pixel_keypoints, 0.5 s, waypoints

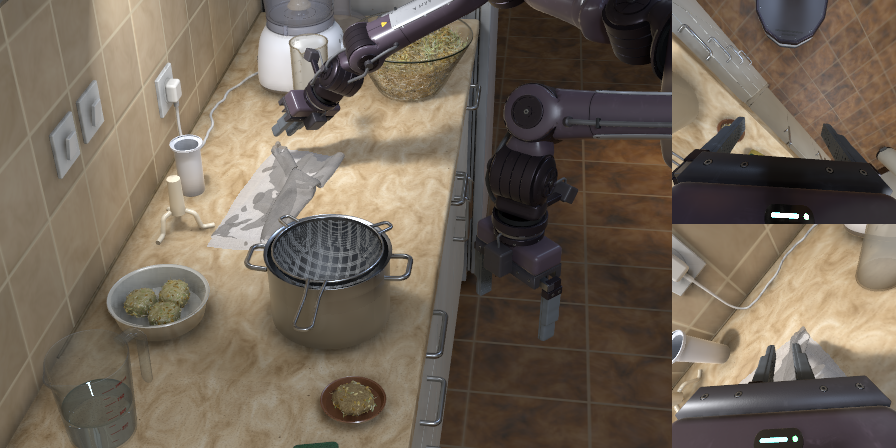R -105 -192 2151, -56 42 71, 76 -8 64, 24. L 237 110 1414, 4 82 56, 57 44 -69, 110. Camera 2029, -4 -82 -56

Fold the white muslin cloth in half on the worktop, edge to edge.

R467313480423355481451373480 L681512500710659500644587500
